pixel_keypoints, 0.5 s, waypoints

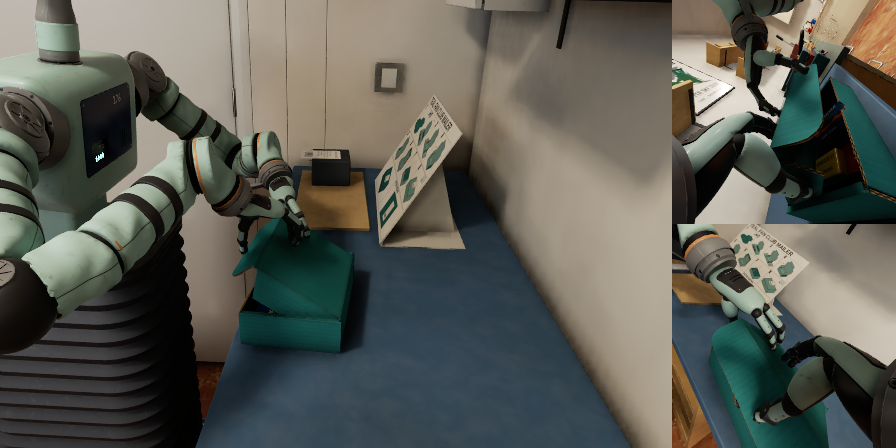R -112 31 840, -3 77 64, 94 -19 28, 70, tips 13 -2 104, 18 80 105, 3 81 105. L -71 19 935, 39 92 7, -21 1 98, 70, tips 13 2 104, 18 -81 105, 3 -81 105. Base. Camera 1382, 2 -91 -42

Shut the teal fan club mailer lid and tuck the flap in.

R428438503404535502459518503t500500500i500499500 L435425500458514497463514503t500500500i500502500m500500500 B500500500
